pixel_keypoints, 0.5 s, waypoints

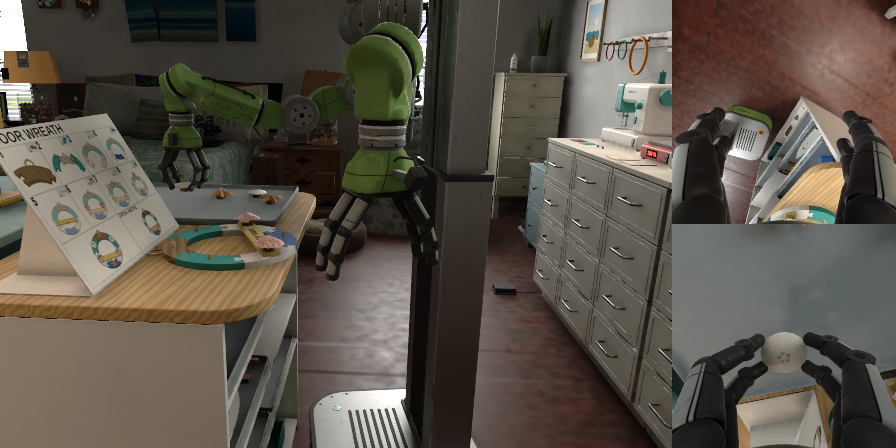R -390 -104 1423, -2 96 27, 95 9 -28, 42, tips 18 -28 146, 18 29 147, -18 28 146, -18 -27 147. L 56 47 737, -1 96 26, -91 10 -40, 126, tips 18 74 147, 18 -74 147, -18 -74 147, -18 74 147. Base. Camera 359, 1 -96 -26

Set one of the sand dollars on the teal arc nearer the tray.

R350386358346463364361467357t500502500i500497499m500498499r500502499 L544418500 B500500500
